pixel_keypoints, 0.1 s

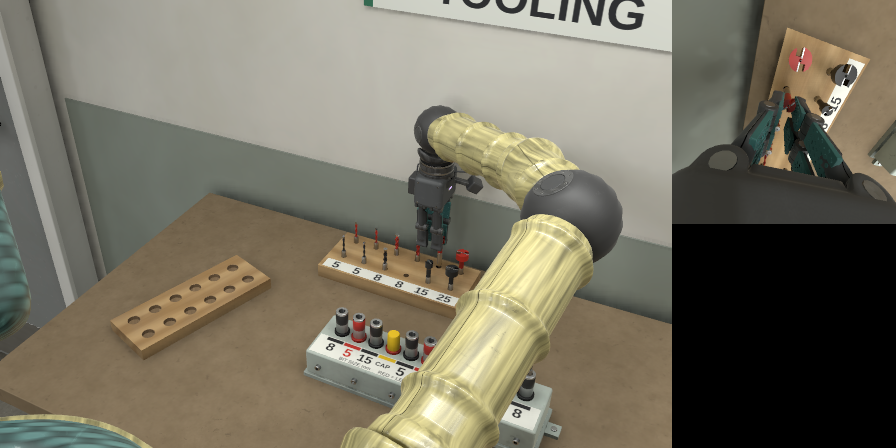R 187 25 1464, 2 83 56, -47 50 -73, 13. Base. Camera 942, -2 -83 -56

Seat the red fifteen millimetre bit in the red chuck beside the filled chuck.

R600411480599489478594497484 B500500500
